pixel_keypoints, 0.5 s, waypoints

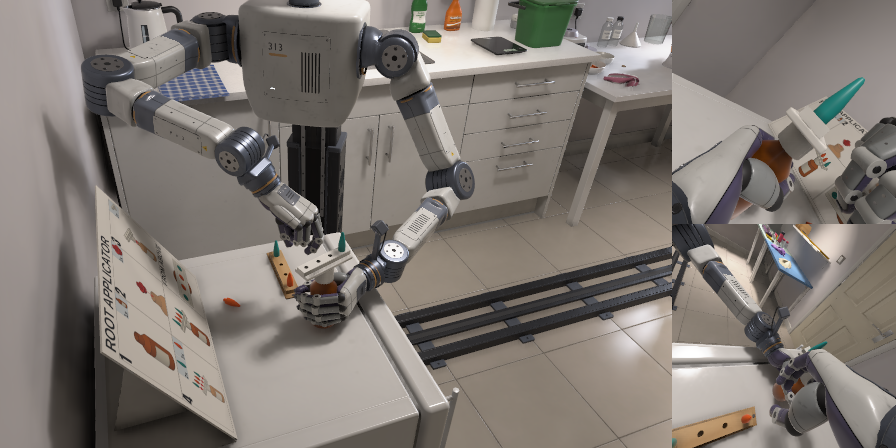R -73 39 1081, -2 81 58, 95 20 -25, 28, tips 15 25 124, 24 68 125, 7 68 126, -10 40 66, -21 39 59. L -69 138 1050, -100 8 -6, -9 -54 84, 0, tips 16 -35 121, 22 -55 123, 5 -44 120, -13 -49 120, -27 -62 108. Base. Camera 1638, 3 -82 -57

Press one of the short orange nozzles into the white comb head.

R453506560444568559465580553t500501500i500499500m500500500r500500500l500500500 L525599502463602502464612502t499475490i499511496r500501500l500502500 B500500500
